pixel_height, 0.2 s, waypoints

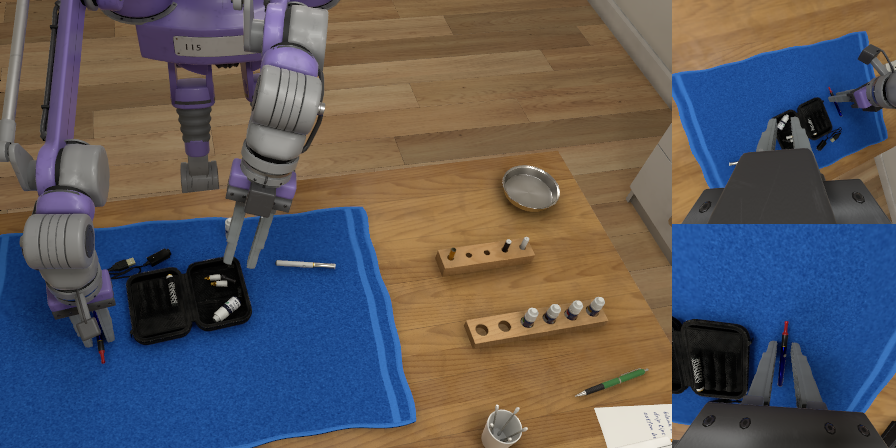R -284 921 482, 0 100 -1, -94 0 -33, 20. L -66 740 515, -22 94 -28, -98 -22 4, 20. Camera 946, 7 79 61, 100 -8 0

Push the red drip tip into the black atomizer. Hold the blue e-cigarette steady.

R094327051500500500500 L240255207
